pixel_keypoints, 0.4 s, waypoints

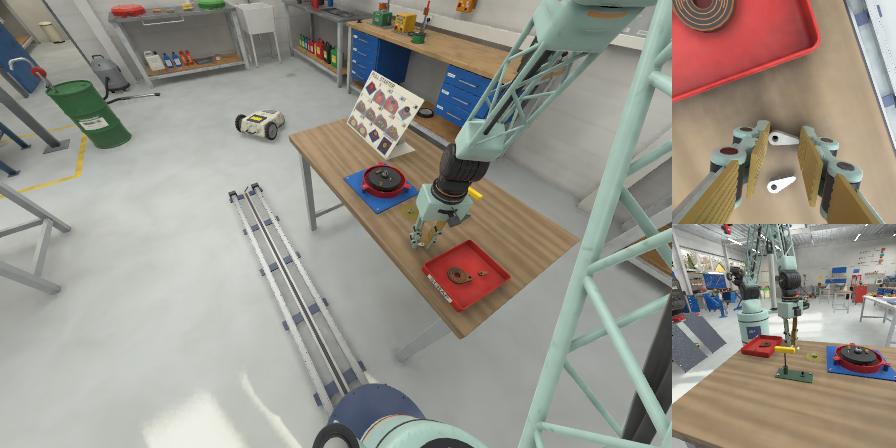R 307 63 805, 0 62 78, -100 1 -1, 33. Base. Camera 696, 0 -62 -78

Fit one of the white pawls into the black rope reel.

R595492497587524497581524497 B500500500
